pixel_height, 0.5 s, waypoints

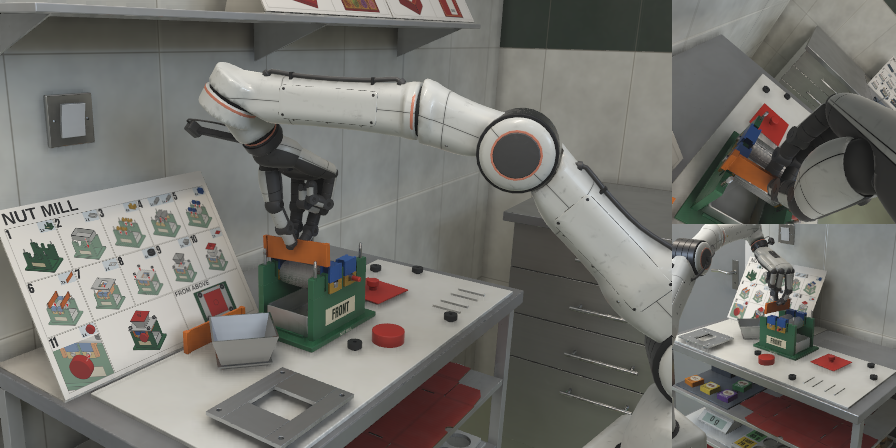R -65 341 1133, 8 100 1, 59 -6 81, 0, tips 21 55 176, 34 75 178, 9 75 178, -14 60 80, -31 59 72. Base. Camera 530, 0 27 96, 100 -2 0

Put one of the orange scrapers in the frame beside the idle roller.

R295242178503500499501t502517494i498492496m499492496r500500500l501500501 B500500500
